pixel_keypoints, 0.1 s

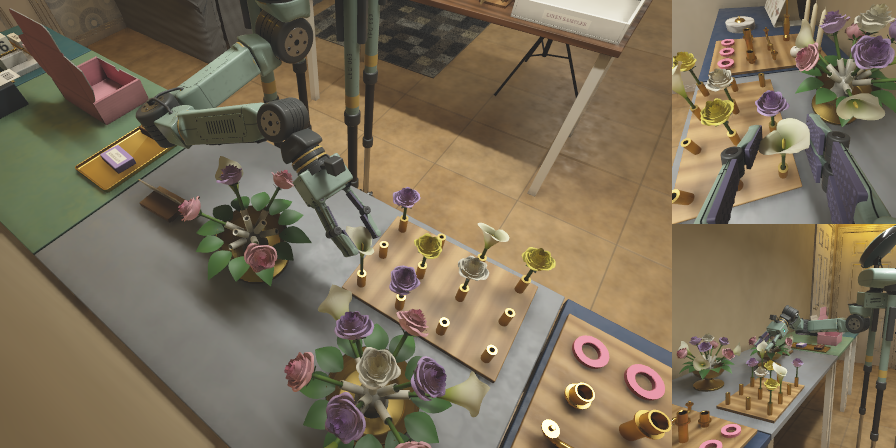R 42 24 699, 55 84 5, -76 52 -38, 47. Base. Camera 737, -3 -61 -79

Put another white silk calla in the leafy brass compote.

R480403436531480438503509442 B500500500
